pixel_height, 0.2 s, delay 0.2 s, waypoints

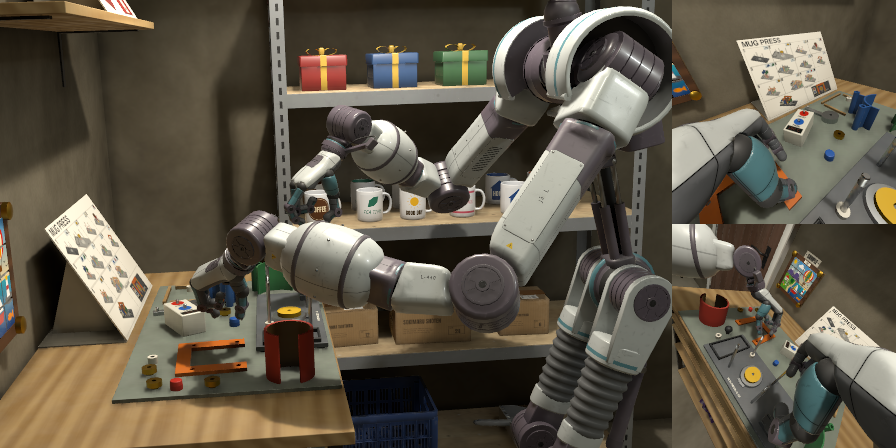R -64 404 1843, 0 100 0, -86 0 -51, 30, tips 24 23 135, 24 93 137, 8 54 93. L -249 538 1617, 11 90 42, 97 0 -24, 20, tips 22 -29 153, 23 -84 155, 9 -54 90. Base. Camera 623, -1 22 98, 100 3 0

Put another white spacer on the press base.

R313222220500500500501t500500500i500500500m500500500 L171323085499472501500t500498500i500499500m499500502 B500500500
